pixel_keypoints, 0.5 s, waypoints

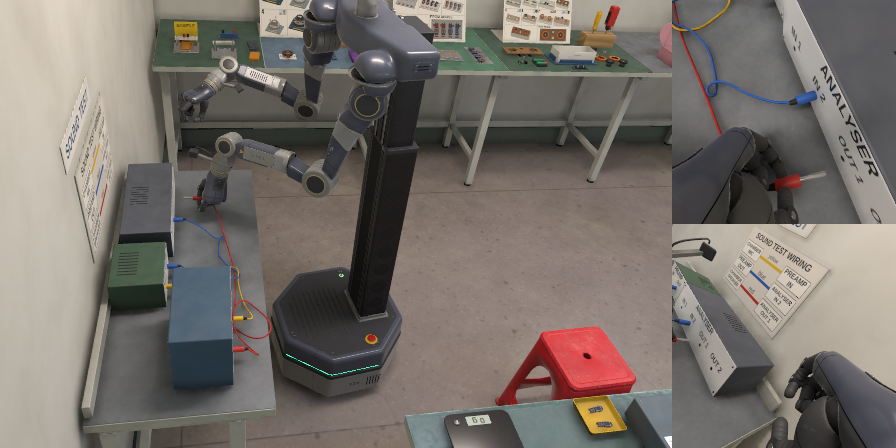R -499 -345 2011, -36 89 28, -54 5 -84, 13, tips 17 28 106, 17 67 108, 7 44 74, -10 40 66, -22 39 60. L -443 -78 1903, -59 26 76, -11 -96 25, 2, tips 17 -34 106, 20 -57 107, 6 -45 63, -10 -43 56, -22 -42 51. Base. Camera 1198, 9 -78 -62

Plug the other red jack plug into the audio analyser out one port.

R364298500358349502349347498t500500500i501500500m500500500r500500499l500500500 L376450503360464502360469503t502491496i501509495m500500500r500500500l500500500 B500500499
